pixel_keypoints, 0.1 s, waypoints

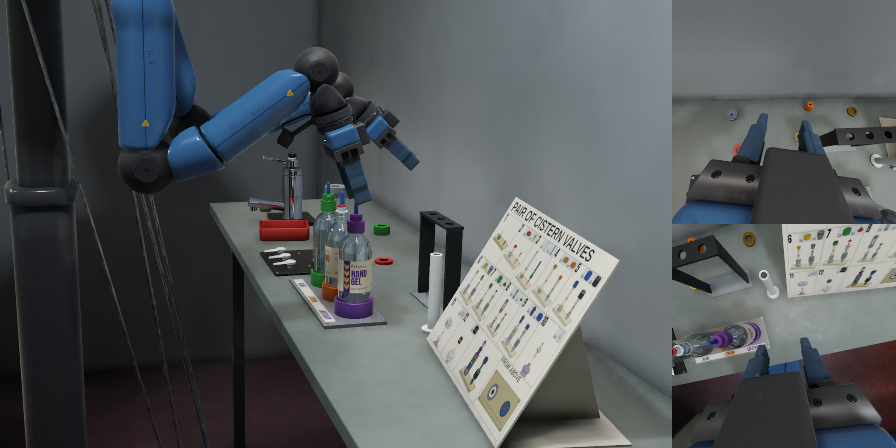R 39 -53 1525, 32 91 28, 21 22 -95, 46. L 161 -140 1924, 72 65 25, 8 28 -96, 46. Base. Camera 1383, 2 -97 -23

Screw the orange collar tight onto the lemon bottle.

R499356500517447500526458500 L533347500574408500570398500 B528507499
